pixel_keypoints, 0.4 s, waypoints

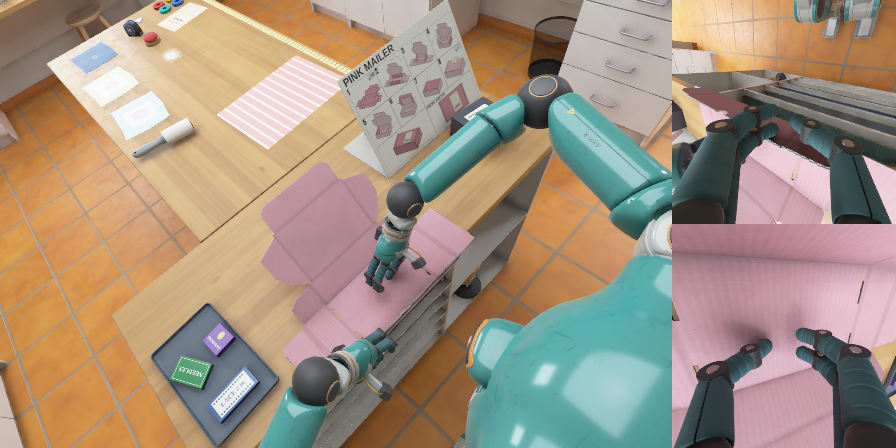R 111 129 902, -10 75 66, -71 41 -57, 25, tips 0 -22 145, 12 21 146, -12 21 146. L 93 259 783, 53 9 85, -48 85 21, 12, tips 0 16 146, 12 -14 147, -12 -13 146. Base. Camera 1697, -18 -54 -82

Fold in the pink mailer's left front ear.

R557529506555574508540592501t500490502i500500500m500500500 L515748481541735483549713482t500501499i500500500m500499501 B500500500
